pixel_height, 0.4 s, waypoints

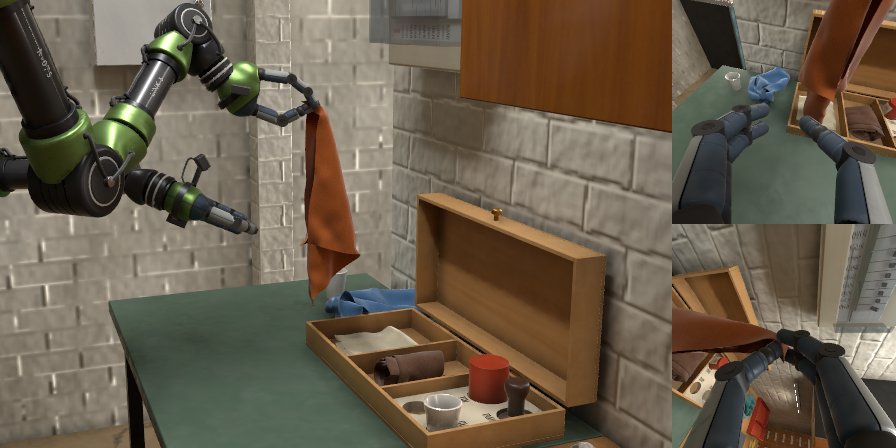R -46 135 1490, 97 21 11, 21 -98 2, 0, tips 0 -5 145, 12 1 147, -12 1 147. L -164 349 1499, 76 46 46, 52 0 -86, 32, tips 0 25 146, 12 -24 146, -12 -24 147. Base. Camera 586, 0 23 97, 100 0 0

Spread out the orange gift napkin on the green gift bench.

R308102450501500500500t500524486i500481488m500480488 L233225238499500500501t500501500i500500500m500500500 B500500500
